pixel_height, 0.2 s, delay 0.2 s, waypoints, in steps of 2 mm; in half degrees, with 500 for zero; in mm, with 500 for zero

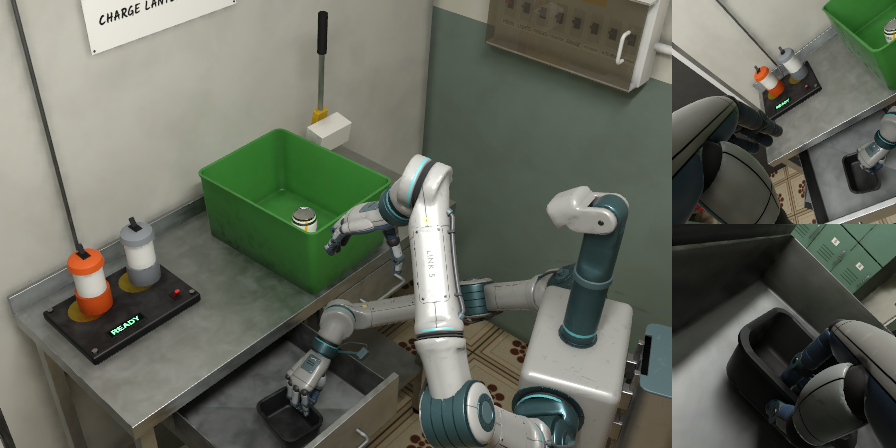R -72 1435 1197, -10 99 -13, -63 -16 -76, 0, tips 15 42 121, 21 56 121, 4 52 123, -12 51 119, -27 53 107. L 52 859 1053, 0 100 0, 83 0 -56, 93, tips 15 10 122, 21 -103 119, 4 -105 123, -13 -106 119, -28 -102 98. Camera 2205, 0 60 80, 100 0 0

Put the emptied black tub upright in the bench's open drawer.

R306408384500500500505t500495500i500505501m500505500r500504500l500505501 L367253673
